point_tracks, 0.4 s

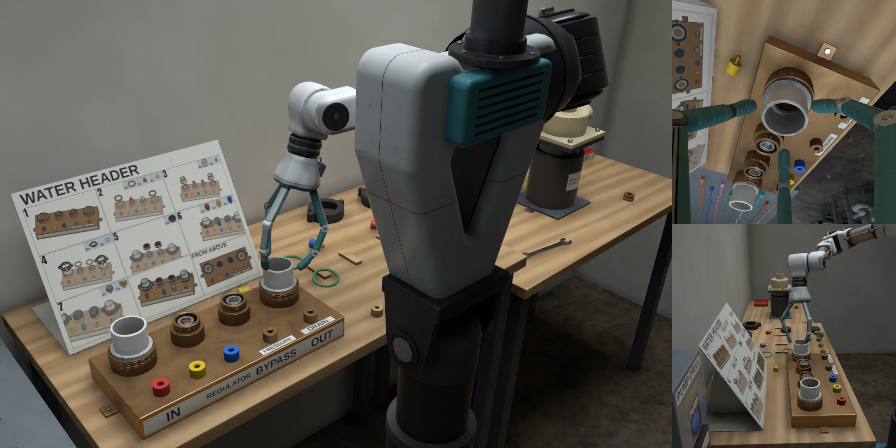R -107 66 1280, -24 94 25, 54 34 -77, 72, tips 0 -42 199, 37 21 199, -36 21 199. Base. Camera 787, 1 -88 -47
0: (291.5, 197.1, 1.251)
1: (265.9, 249.4, 1.315)
2: (289.4, 268.0, 1.245)
3: (0.000, -0.042, 0.199)
4: (0.037, 0.021, 0.199)
5: (-0.036, 0.021, 0.199)
base: (0.000, 0.000, 0.000)

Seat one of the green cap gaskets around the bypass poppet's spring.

0: (291.5, 185.3, 1.239)
1: (265.7, 238.7, 1.304)
2: (289.6, 256.8, 1.233)
